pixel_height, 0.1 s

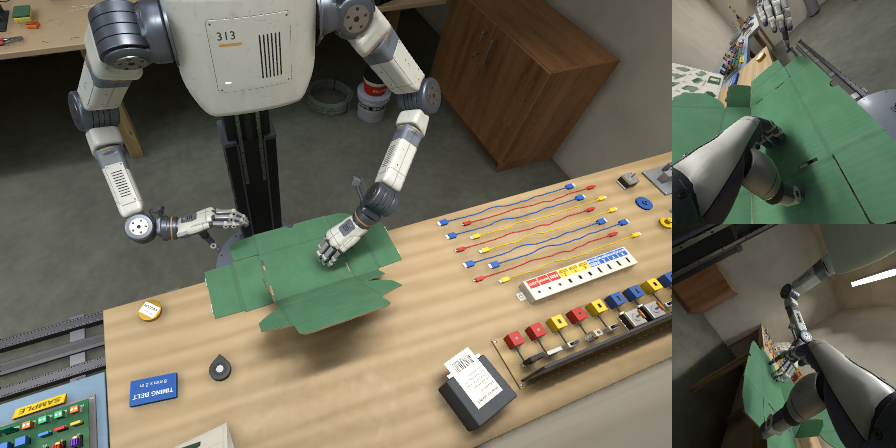R -228 937 622, 73 68 -9, 64 -63 44, 96, tips 15 -12 123, 21 104 125, 4 106 125, -12 107 122, -29 105 102. L 69 985 613, 0 100 -1, 89 1 45, 76, tips 15 -1 124, 21 -93 125, 4 -92 125, -13 -93 122, -28 -94 108. Base. Camera 1002, 5 81 58, 100 -7 0

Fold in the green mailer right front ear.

R235240032500500501500t500500500i500502500m500499500r500500500l500499500 L336250011501500499501t500500500i500501500m500498501r500500500l500500500 B500500500
